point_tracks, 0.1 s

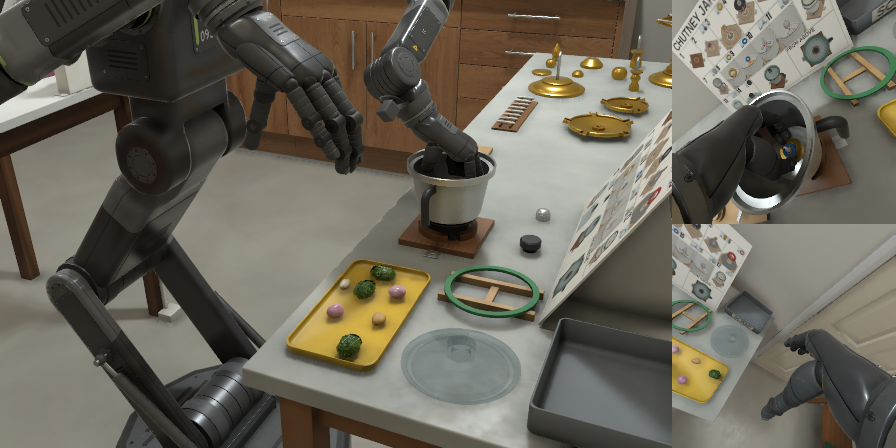R -36 -79 738, 3 89 46, 90 18 -40, 96, tips 15 -12 123, 21 106 124, 4 106 125, -13 107 122, -28 104 102. L 189 -46 1199, 2 89 46, -95 -12 28, 28, tips 15 -25 124, 24 -68 126, 6 -68 126, -10 -41 66, -21 -39 59. Base. Camera 584, -3 -89 -46
0: (294.0, 26.9, 0.684)
1: (251.7, 138.2, 0.761)
2: (351.5, 153.6, 0.715)
3: (0.015, -0.012, 0.123)
4: (0.021, 0.106, 0.124)
5: (0.004, 0.106, 0.125)
6: (-0.013, 0.107, 0.122)
7: (-0.028, 0.104, 0.102)
10: (452.4, 126.8, 1.144)
11: (434.6, 193.8, 1.206)
12: (463.1, 196.9, 1.193)
13: (0.015, -0.025, 0.124)
14: (0.024, -0.068, 0.126)
15: (0.006, -0.068, 0.126)
16: (-0.010, -0.041, 0.066)
17: (-0.021, -0.039, 0.059)
base: (0.000, 0.000, 0.000)

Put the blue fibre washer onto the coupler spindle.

0: (293.9, 26.9, 0.683)
1: (251.6, 138.1, 0.761)
2: (351.4, 153.6, 0.715)
10: (451.1, 126.6, 1.145)
11: (433.3, 193.5, 1.207)
12: (461.9, 196.6, 1.193)
15: (0.006, -0.068, 0.125)
